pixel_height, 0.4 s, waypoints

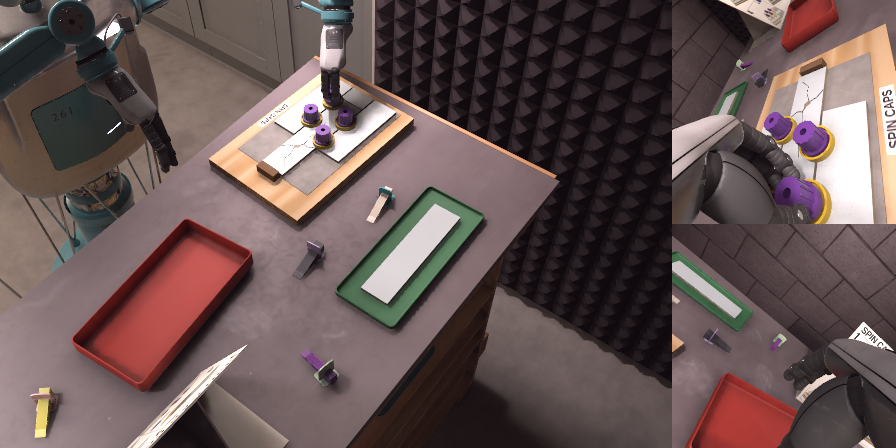R -339 880 866, 0 100 0, 69 0 -73, 96, tips 15 -12 123, 21 106 124, 4 106 125. L -44 1061 1191, 1 100 1, 2 -1 100, 20, tips 15 -30 124, 24 -65 125, 6 -65 125. Base. Camera 1130, -3 79 62, 100 3 0

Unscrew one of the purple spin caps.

R148142250 L332088069500407500485t503478493i498509497m500510496 B500500500
